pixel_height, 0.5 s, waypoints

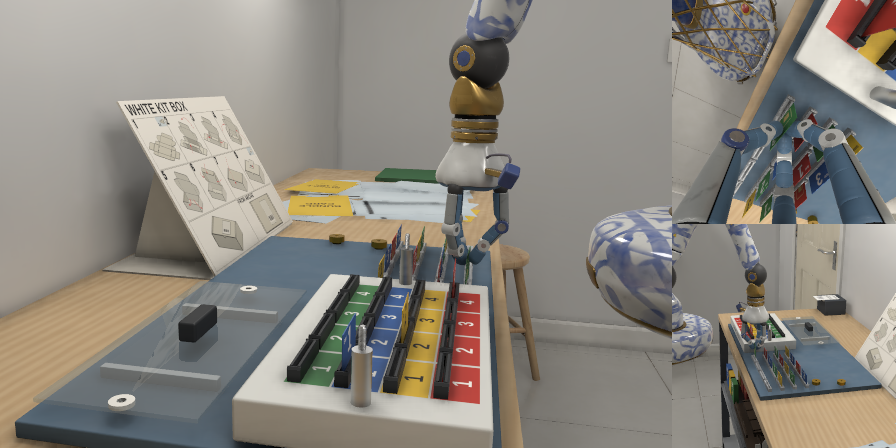R 179 221 844, 0 100 -1, -98 0 22, 3, tips 0 -10 147, 9 6 147, -7 4 147. Base. Camera 298, 0 21 98, 100 -2 0

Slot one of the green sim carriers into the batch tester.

R444205148502438500497t500516493i484489491m511492491 B500500500
